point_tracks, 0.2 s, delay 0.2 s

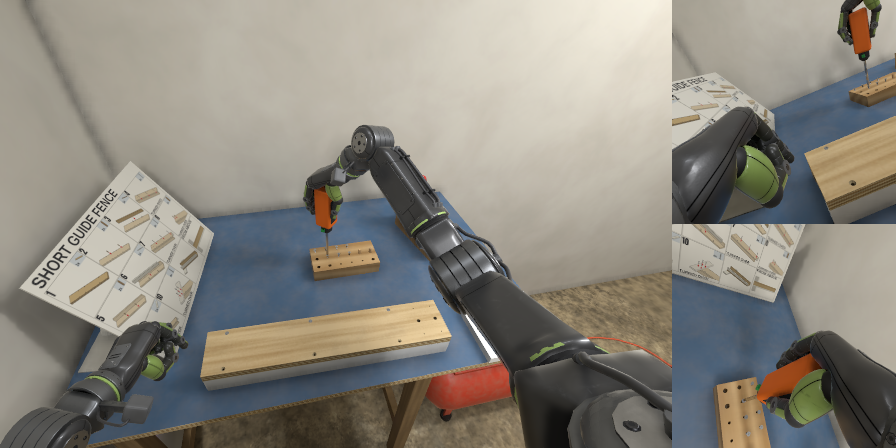R -30 -30 755, 0 76 65, -87 -32 37, 35, tips 15 21 124, 22 71 125, 4 71 125, -12 71 122, -28 68 109. L -286 225 581, 28 34 90, 16 91 -39, 0, tips 21 -44 80, 17 -48 124, 6 -44 75, -10 -40 66, -22 -38 59. Base. Camera 1448, 0 -78 -63
0: (321.3, 166.5, 0.677)
1: (332.6, 213.9, 0.745)
2: (312.8, 206.9, 0.765)
3: (0.015, 0.021, 0.124)
4: (0.022, 0.071, 0.125)
5: (0.004, 0.071, 0.125)
6: (-0.012, 0.071, 0.122)
7: (-0.028, 0.068, 0.109)
10: (122.9, 345.0, 0.474)
11: (179.9, 350.5, 0.577)
12: (180.3, 339.0, 0.585)
13: (0.021, -0.044, 0.080)
14: (0.017, -0.048, 0.124)
15: (0.006, -0.044, 0.075)
16: (-0.010, -0.040, 0.066)
17: (-0.022, -0.038, 0.059)
base: (0.000, 0.000, 0.000)

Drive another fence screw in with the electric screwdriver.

0: (321.4, 166.9, 0.678)
1: (330.1, 213.3, 0.748)
2: (315.7, 208.3, 0.763)
3: (0.018, 0.069, 0.102)
4: (0.020, 0.043, 0.115)
5: (0.005, 0.056, 0.120)
6: (-0.012, 0.063, 0.120)
10: (123.1, 344.8, 0.474)
11: (180.0, 350.4, 0.578)
12: (180.4, 338.9, 0.586)
13: (0.022, -0.044, 0.080)
14: (0.017, -0.047, 0.125)
15: (0.006, -0.043, 0.075)
16: (-0.010, -0.040, 0.067)
17: (-0.022, -0.038, 0.060)
base: (0.000, 0.000, -0.001)
